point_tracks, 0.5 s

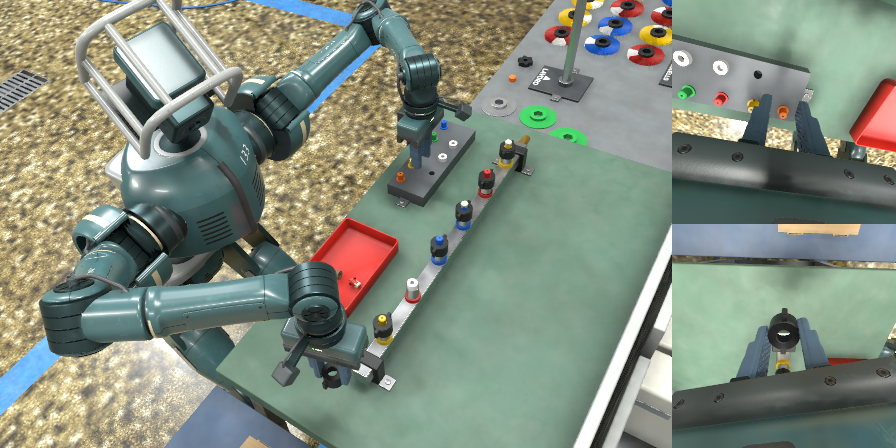R -5 222 923, 11 66 74, -94 -18 30, 31. L 177 -140 1282, 11 66 74, -55 66 -51, 28. Base. Camera 986, -11 -66 -74
0: (321.7, 328.4, 0.834)
1: (347.8, 375.6, 0.915)
2: (315.9, 366.8, 0.931)
10: (419.7, 109.6, 1.193)
11: (414.3, 162.8, 1.269)
12: (425.4, 148.9, 1.294)
base: (0.000, 0.000, 0.000)

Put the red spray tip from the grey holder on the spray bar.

0: (321.7, 328.2, 0.834)
1: (338.0, 372.8, 0.920)
2: (325.5, 369.4, 0.926)
10: (422.2, 90.1, 1.269)
11: (417.0, 141.1, 1.347)
12: (427.4, 128.3, 1.371)
